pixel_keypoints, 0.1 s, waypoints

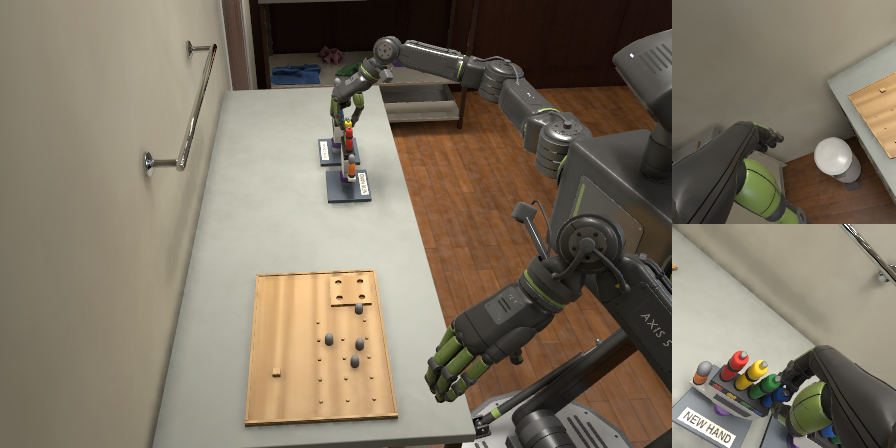R 29 -273 1604, 0 79 61, -100 5 -8, 7, tips 15 34 123, 24 59 126, 5 54 125, -10 43 56, -22 42 50. L 180 184 761, 1 79 61, 96 -18 21, 96, tips 15 12 123, 21 -106 124, 4 -106 125, -13 -107 122, -28 -104 102. Base. Camera 949, -1 -79 -61

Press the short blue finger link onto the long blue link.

R510286499513347499506348500t500501500i500500501m500499500r500500500l501499501 L651613500677696500596727500 B500500500
